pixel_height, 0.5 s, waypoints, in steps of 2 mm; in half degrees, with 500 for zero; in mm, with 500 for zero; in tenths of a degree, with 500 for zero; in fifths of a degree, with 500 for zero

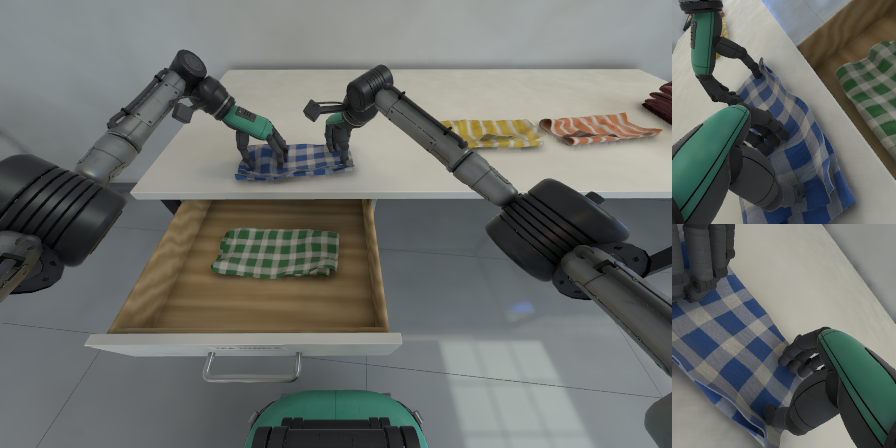R 5 355 511, 1 100 1, -39 0 92, 50, tips 15 15 124, 21 79 125, 4 79 125, -13 79 122, -28 82 109. L -180 355 473, 0 100 0, -100 0 -3, 56, tips 15 -12 124, 21 -83 126, 4 -83 125, -12 -77 122, -27 -79 109. Base. Head 0 35. Camera 1152, 0 79 62, 100 0 0

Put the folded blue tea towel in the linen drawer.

R337162396500500500501t500499500m500500500r500500500l500500500 L261170396500500500501t501500500i500500500m500501500r500499500l500498500 B500500500 E500501
